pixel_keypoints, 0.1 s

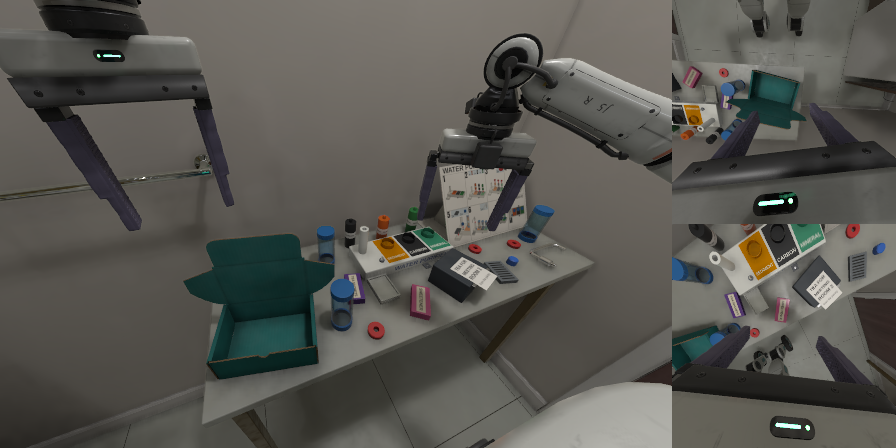R 246 -12 461, 0 82 58, 96 16 -23, 124. L -195 -23 284, 0 82 58, -85 30 -43, 94. Base. Camera 561, 0 -82 -58

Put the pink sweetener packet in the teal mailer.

R628444566585512545636525568 L290342590304501592367472549 B500500500
